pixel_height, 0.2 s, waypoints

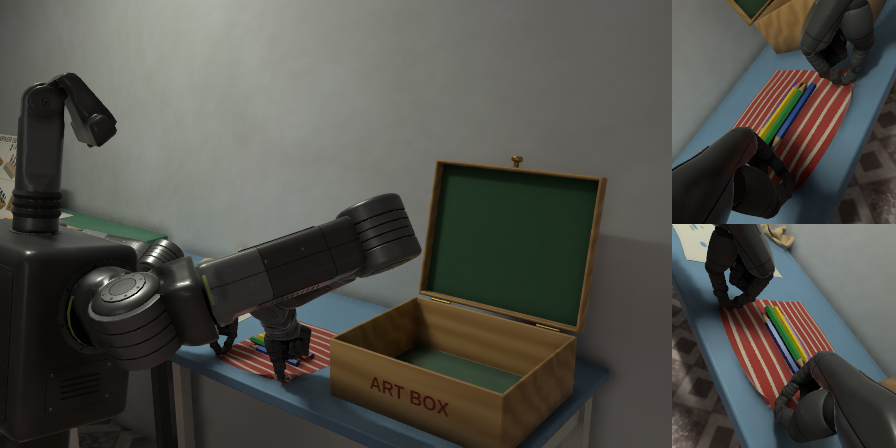R -110 602 1224, 0 100 0, 16 0 99, 0, tips 14 43 122, 17 51 123, 7 45 63, -10 43 56, -22 41 51. L -241 602 1338, 0 100 0, -94 0 -35, 0, tips 14 -43 122, 17 -51 123, 7 -45 63, -10 -43 56, -22 -42 51. Base. Camera 615, 0 25 97, 100 1 0

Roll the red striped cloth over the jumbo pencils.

R282368023500501500500t504521490i504479489m500499501r500500500l500500500 L221343023500500500500t504478490i504520490m500500500r500500500l501502502 B500499500
